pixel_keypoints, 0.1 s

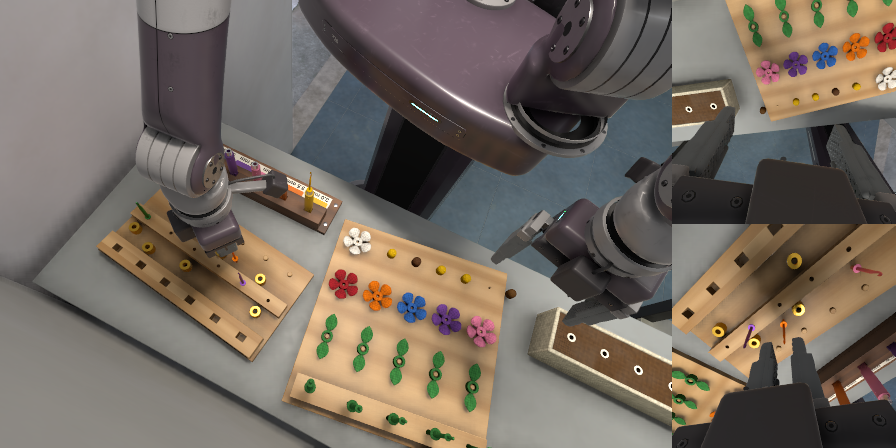R -168 24 573, -9 40 91, -47 -82 31, 18. L 242 69 456, -9 41 91, -71 -67 23, 94. Base. Camera 663, 10 -41 -91

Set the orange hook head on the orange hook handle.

R372475519392543515382511515 L776529501662536501742636501 B500500500
